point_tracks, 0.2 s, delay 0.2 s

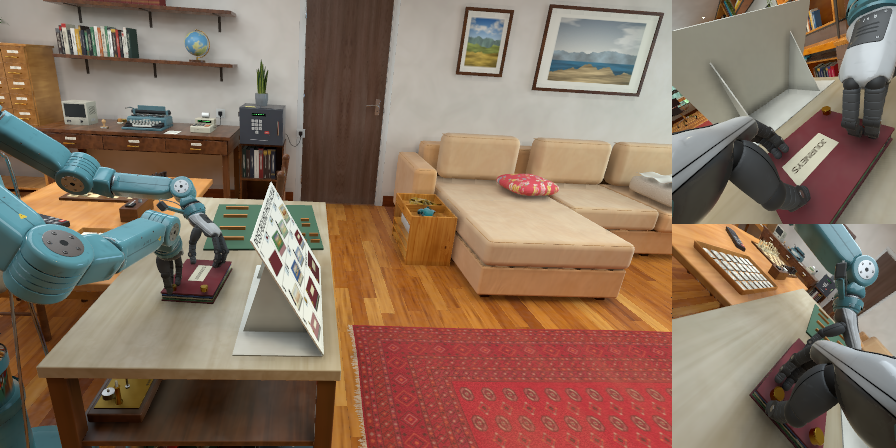R -414 153 1066, -6 93 35, -11 -36 93, 26, tips 15 26 124, 24 68 125, 6 67 125. L -371 106 1196, -10 99 2, -95 -10 28, 56, tips 18 -12 124, 21 -83 125, 5 -83 125. Base. Camera 1388, 6 -93 -36
0: (166.9, 239.8, 1.024)
1: (168.5, 288.1, 1.045)
2: (173.2, 279.1, 1.088)
3: (0.015, 0.026, 0.124)
4: (0.024, 0.068, 0.125)
5: (0.006, 0.067, 0.125)
10: (208.0, 218.1, 1.194)
11: (192.5, 258.6, 1.207)
12: (215.7, 262.0, 1.185)
13: (0.018, -0.012, 0.124)
14: (0.021, -0.083, 0.125)
15: (0.005, -0.083, 0.125)
base: (0.000, 0.000, 0.000)

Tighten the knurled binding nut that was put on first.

0: (167.3, 240.1, 1.025)
1: (169.5, 287.2, 1.051)
2: (173.0, 280.4, 1.083)
3: (0.015, 0.032, 0.124)
4: (0.024, 0.062, 0.125)
5: (0.006, 0.060, 0.125)
10: (207.7, 220.1, 1.197)
11: (191.6, 260.2, 1.211)
12: (215.6, 263.9, 1.188)
13: (0.015, -0.010, 0.124)
14: (0.021, -0.084, 0.125)
15: (0.004, -0.083, 0.125)
